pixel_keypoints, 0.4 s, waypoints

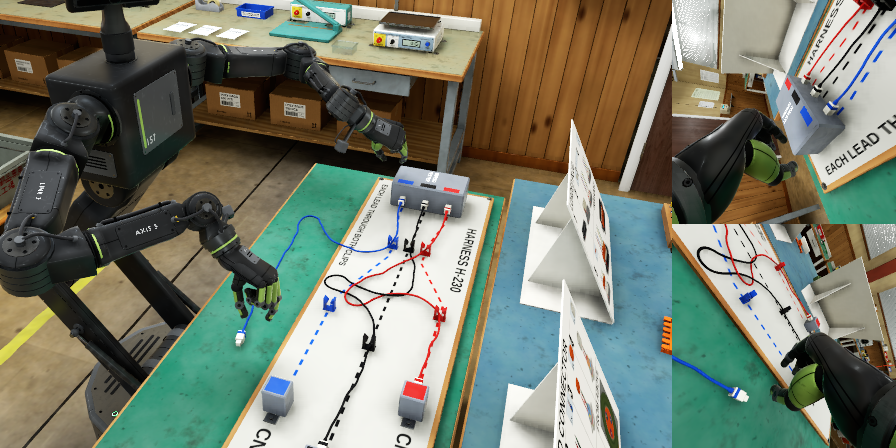R -151 170 1165, -6 96 28, 99 9 -11, 19, tips 16 23 124, 15 71 125, 6 43 74, -10 41 66, -21 39 60. L 150 -173 1612, 20 44 88, -94 -16 29, 19, tips 15 -23 125, 15 -71 125, 6 -43 74, -10 -40 66, -22 -39 60. Base. Camera 884, 2 -83 -56

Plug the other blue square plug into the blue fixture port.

R407558542394641541416645541t500499500i500500500m500500500r500500500l500500500 L550362500550399499561402501t501500500i500501500m500500500r500500500l500500500 B500500500
